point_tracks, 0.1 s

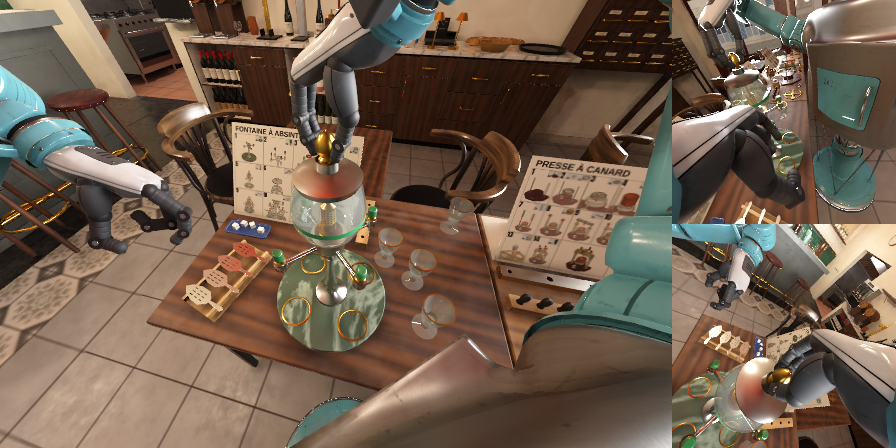R -11 -97 286, 1 67 74, -74 -50 46, 16, tips 15 32 124, 23 63 125, 5 62 124. L -248 33 301, 10 94 34, -98 15 -15, 34, tips 15 -13 111, 16 -81 111, 6 -43 74. Base. Camera 572, 0 -67 -74
0: (321.3, 20.7, 0.197)
1: (336.4, 151.6, 0.278)
2: (316.3, 142.1, 0.294)
3: (0.015, 0.032, 0.124)
4: (0.023, 0.063, 0.125)
5: (0.005, 0.062, 0.124)
10: (111.4, 154.3, 0.260)
11: (127.6, 250.7, 0.297)
12: (171.8, 243.9, 0.305)
13: (0.015, -0.013, 0.111)
14: (0.016, -0.081, 0.111)
15: (0.006, -0.043, 0.074)
base: (0.000, 0.000, 0.000)

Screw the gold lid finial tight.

0: (320.0, 17.4, 0.197)
1: (327.8, 148.6, 0.279)
2: (322.4, 141.0, 0.292)
3: (0.018, 0.057, 0.114)
4: (0.022, 0.051, 0.121)
5: (0.005, 0.051, 0.120)
10: (111.2, 154.3, 0.260)
11: (127.6, 250.6, 0.297)
12: (171.7, 243.8, 0.305)
14: (0.016, -0.081, 0.112)
